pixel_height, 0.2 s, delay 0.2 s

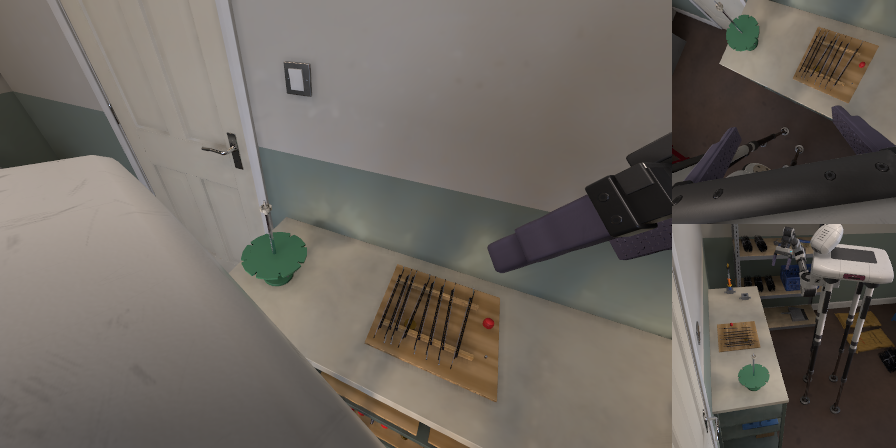R 173 139 143, -23 87 44, 96 14 23, 110. Base. Head 46 39. Camera 713, 0 63 78, 100 0 0

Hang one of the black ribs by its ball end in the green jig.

R575247574 B495572495
